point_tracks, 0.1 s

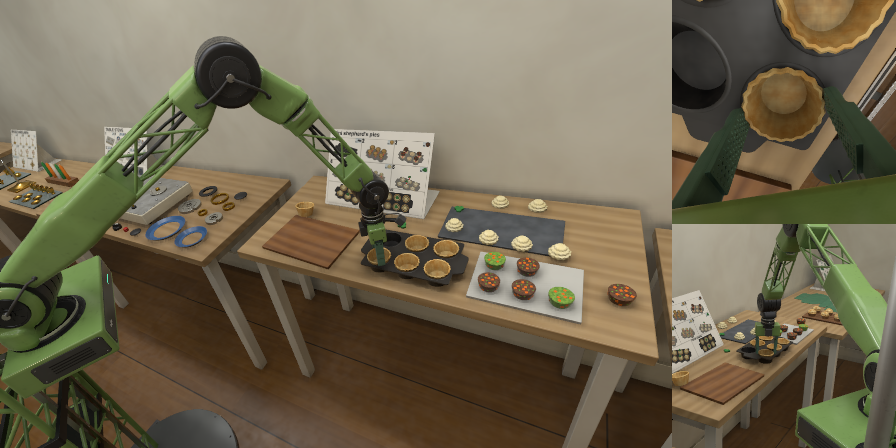R 134 95 1167, 18 80 58, 11 57 -82, 73. Base. Camera 822, -18 -79 -58
0: (373.2, 222.8, 1.098)
1: (374.9, 244.2, 1.205)
2: (381.0, 263.0, 1.129)
base: (0.000, 0.000, 0.000)

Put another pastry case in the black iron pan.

0: (373.2, 222.8, 1.098)
1: (374.5, 242.9, 1.211)
2: (381.5, 264.5, 1.124)
